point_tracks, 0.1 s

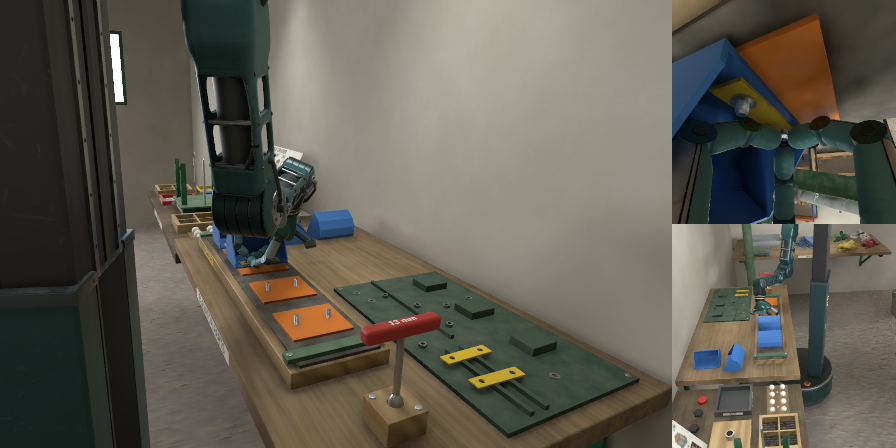R -203 82 983, -63 76 17, -34 -7 -94, 10, tips 0 -12 136, 11 6 136, -12 7 136. Base. Camera 1242, 4 -97 -26
0: (278.2, 219.2, 0.962)
1: (249.8, 258.9, 0.997)
2: (242.8, 259.0, 0.969)
3: (0.000, -0.012, 0.136)
4: (0.011, 0.006, 0.136)
5: (-0.012, 0.007, 0.136)
base: (0.000, 0.000, 0.000)

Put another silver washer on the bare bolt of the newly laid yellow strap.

0: (277.2, 219.4, 0.962)
1: (248.4, 259.1, 0.995)
2: (242.3, 259.2, 0.970)
3: (0.000, -0.011, 0.135)
4: (0.010, 0.005, 0.135)
5: (-0.010, 0.005, 0.134)
